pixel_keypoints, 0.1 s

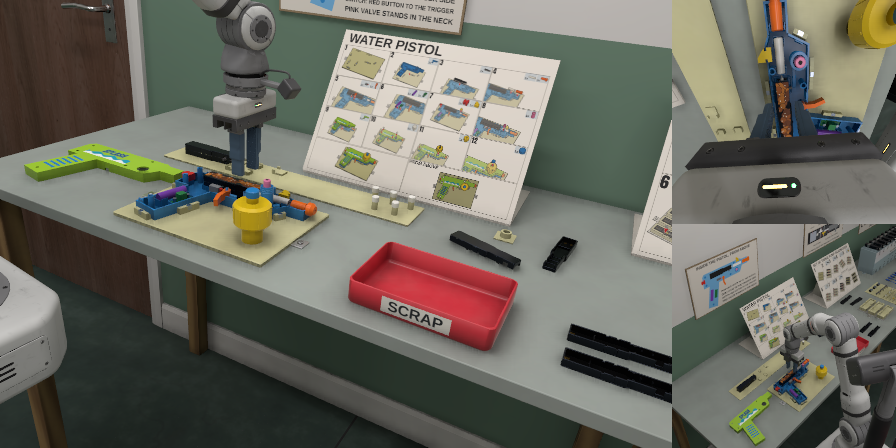R -153 -100 930, -8 90 44, -46 36 -81, 31. Base. Camera 397, 8 -89 -44

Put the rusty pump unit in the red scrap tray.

R410313504 B500500500
